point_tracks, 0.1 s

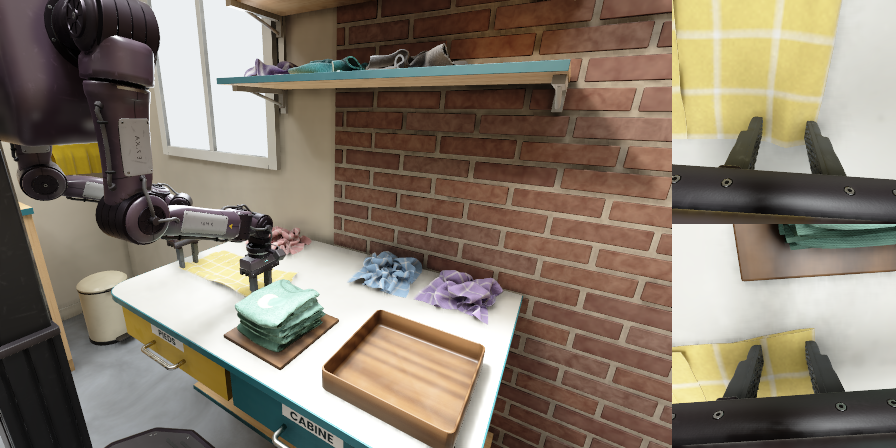R -220 201 1008, -2 95 32, -56 26 -79, 41. L -516 132 1196, -1 95 32, -56 26 -79, 41. Base. Camera 530, 1 -95 -32
0: (258.3, 253.5, 0.970)
1: (267.9, 286.6, 1.032)
2: (252.8, 295.2, 0.984)
10: (183.5, 228.5, 1.158)
11: (180.0, 263.8, 1.172)
12: (195.6, 257.8, 1.221)
base: (0.000, 0.000, 0.000)

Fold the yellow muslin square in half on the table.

0: (258.6, 254.7, 0.971)
1: (268.1, 287.7, 1.033)
2: (253.0, 296.3, 0.985)
10: (183.4, 229.3, 1.158)
11: (179.9, 264.6, 1.173)
12: (195.5, 258.5, 1.221)
